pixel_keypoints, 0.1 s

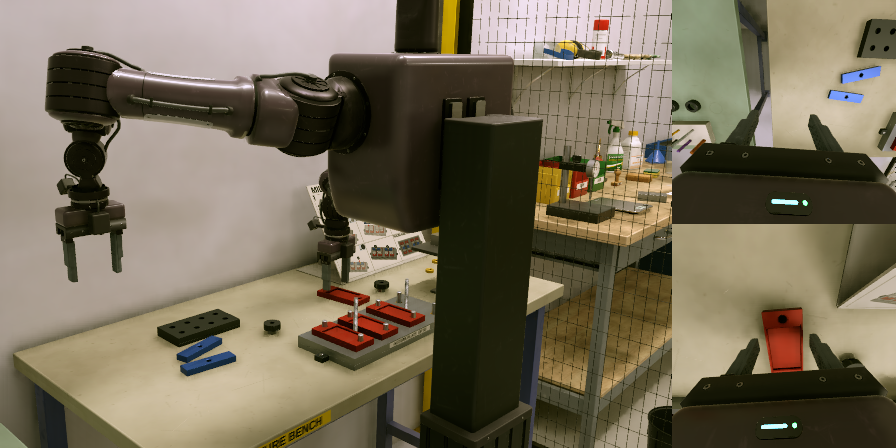R 0 156 1842, -2 97 25, 60 -19 77, 72. L -439 84 1247, -1 97 25, 74 -16 65, 72. Base. Camera 1500, 1 -97 -25

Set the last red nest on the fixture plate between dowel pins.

R500528502489598502509585502 B500500500
